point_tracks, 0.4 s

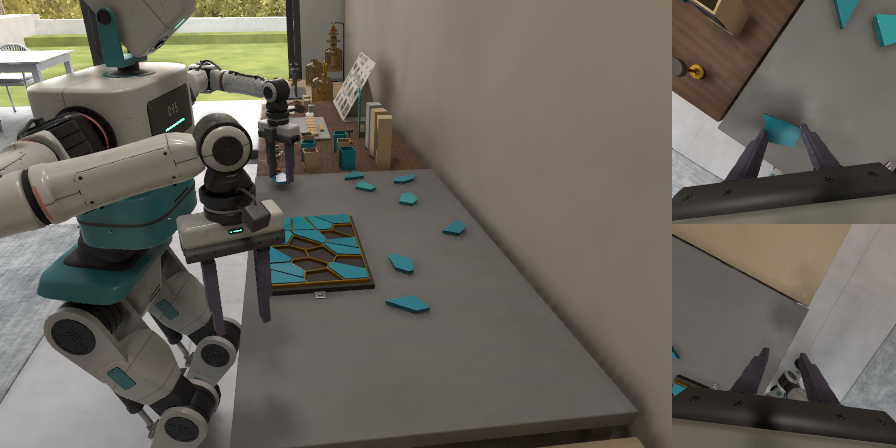R -135 134 683, 0 89 45, -90 19 -38, 55. L -168 -148 1471, 1 89 45, 79 27 -54, 60. Base. Camera 568, 0 -89 -45
0: (232.7, 243.4, 0.629)
1: (266.2, 309.7, 0.698)
2: (214.9, 323.8, 0.669)
10: (278.2, 137.2, 1.417)
11: (290.1, 177.8, 1.450)
12: (271.1, 172.2, 1.493)
base: (0.000, 0.000, 0.000)

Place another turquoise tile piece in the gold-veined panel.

0: (232.8, 243.8, 0.629)
1: (266.3, 310.0, 0.698)
2: (215.0, 324.1, 0.669)
10: (282.0, 134.9, 1.332)
11: (290.5, 178.7, 1.361)
12: (277.9, 171.7, 1.411)
